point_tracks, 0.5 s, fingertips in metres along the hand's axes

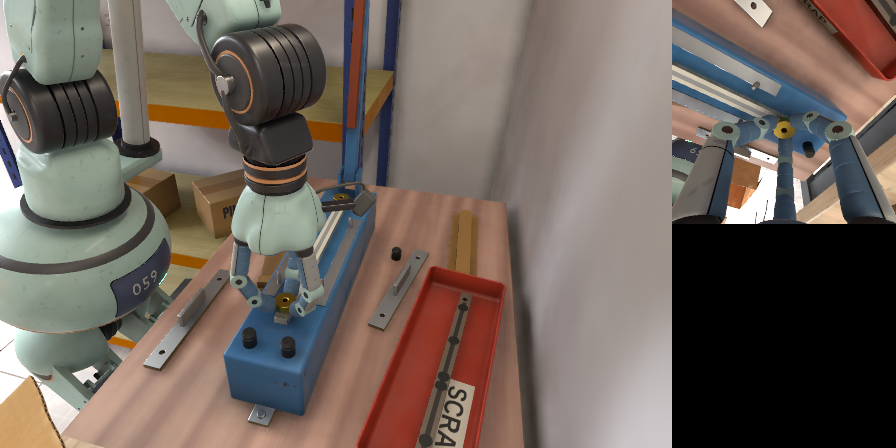R -58 84 518, -1 84 54, -29 52 -81, 19, tips 0 -17 146, 16 7 146, -14 10 146. Base. Camera 453, 1 -84 -54
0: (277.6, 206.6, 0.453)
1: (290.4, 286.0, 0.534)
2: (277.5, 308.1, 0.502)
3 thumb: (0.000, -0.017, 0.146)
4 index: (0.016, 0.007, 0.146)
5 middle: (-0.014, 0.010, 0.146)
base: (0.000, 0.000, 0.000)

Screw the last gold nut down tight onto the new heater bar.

0: (277.1, 206.2, 0.451)
1: (291.7, 283.1, 0.536)
2: (275.2, 311.2, 0.497)
3 thumb: (0.000, -0.023, 0.147)
4 index: (0.021, 0.010, 0.147)
5 middle: (-0.020, 0.013, 0.146)
